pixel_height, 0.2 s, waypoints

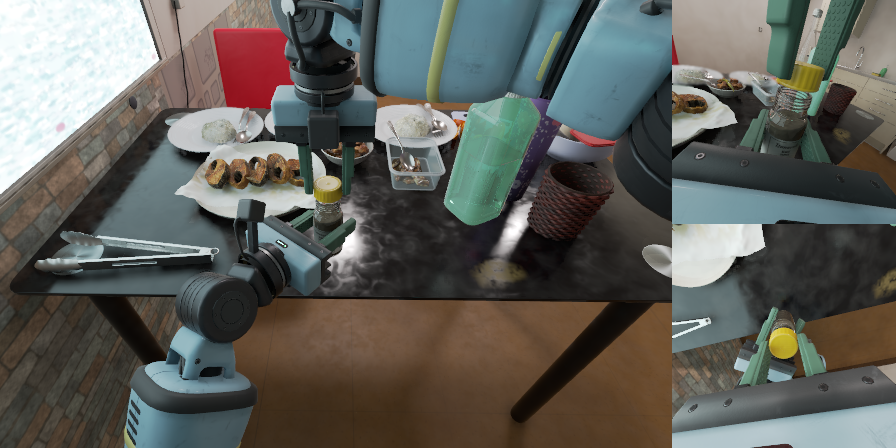R -11 269 370, 1 100 0, 100 -1 -2, 38. L -2 344 382, 63 7 77, 77 1 -64, 42. Camera 461, 0 68 73, 100 0 0

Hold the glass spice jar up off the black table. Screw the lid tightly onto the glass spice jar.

R326185188500500500490 L334219117500500500490
